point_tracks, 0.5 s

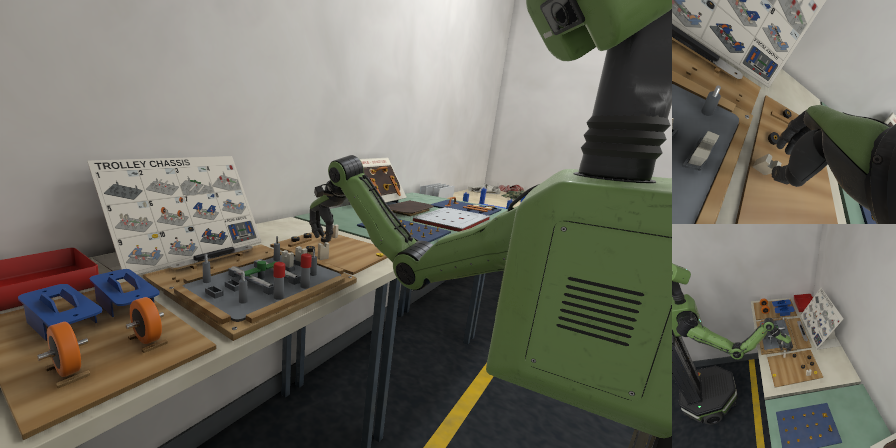R -35 30 1041, 6 94 34, -57 -25 78, 27, tips 15 26 124, 24 68 126, 6 68 125, -10 40 66. Base. Camera 383, 6 -96 -26
0: (319.3, 192.8, 1.000)
1: (327.1, 235.9, 1.022)
2: (318.1, 231.4, 1.059)
3: (0.015, 0.026, 0.124)
4: (0.024, 0.068, 0.126)
5: (0.006, 0.068, 0.125)
6: (-0.010, 0.040, 0.066)
base: (0.000, 0.000, 0.000)

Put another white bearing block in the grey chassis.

0: (318.9, 204.7, 1.010)
1: (326.6, 247.1, 1.032)
2: (317.9, 242.3, 1.069)
4: (0.024, 0.067, 0.126)
